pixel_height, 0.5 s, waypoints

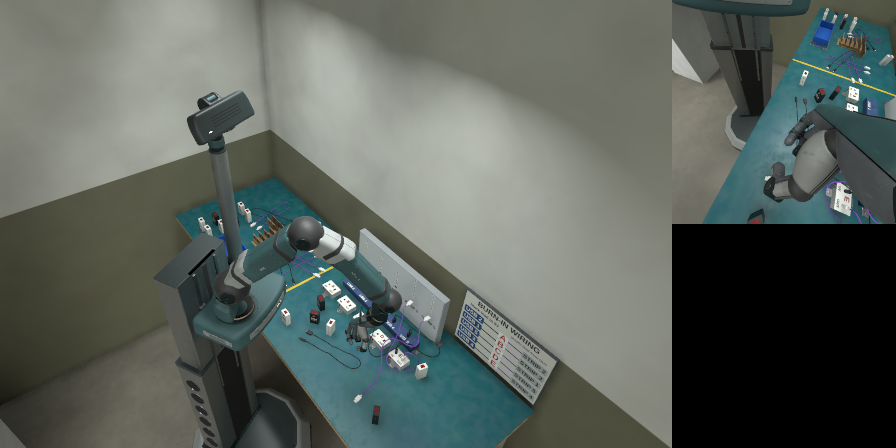R 78 1335 934, -15 84 -52, -51 39 77, 17, tips 17 24 107, 17 70 108, 6 43 74. Base. Camera 1617, 1 65 76, 100 -1 0

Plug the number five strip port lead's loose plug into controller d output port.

R354348283500500500501t500499500i500500500m500500500 B592493409
